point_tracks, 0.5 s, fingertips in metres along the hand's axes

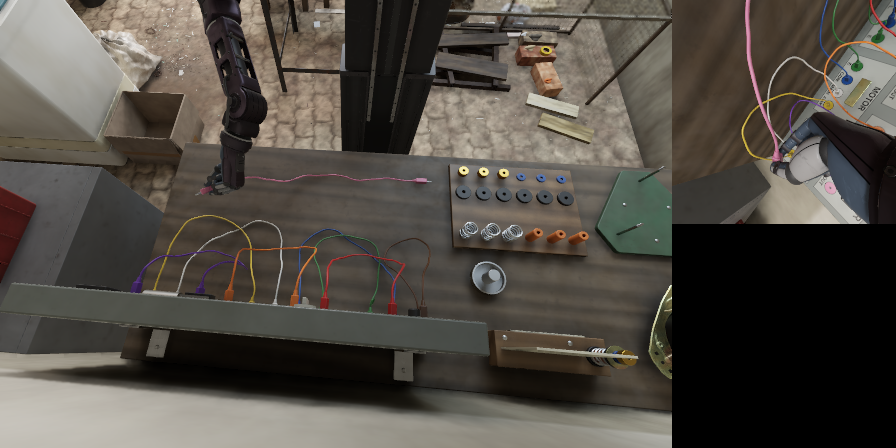R -281 -81 709, -86 40 32, 46 88 12, 1, tips 13 30 104, 13 48 106, 6 38 53, -9 36 47, -19 36 43. Base. Camera 739, -3 -36 -93
0: (251.4, 162.2, 0.671)
1: (207.8, 182.7, 0.707)
2: (212.6, 191.1, 0.710)
3 thumb: (0.013, 0.030, 0.104)
4 index: (0.013, 0.048, 0.106)
5 middle: (0.006, 0.038, 0.053)
6 ring: (-0.009, 0.036, 0.047)
7 little: (-0.019, 0.036, 0.043)
base: (0.000, 0.000, 0.000)

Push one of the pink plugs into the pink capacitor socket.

0: (249.3, 180.6, 0.675)
1: (205.4, 211.8, 0.688)
2: (212.7, 217.7, 0.698)
3 thumb: (0.016, 0.055, 0.093)
4 index: (0.018, 0.023, 0.093)
7 little: (-0.018, 0.036, 0.043)
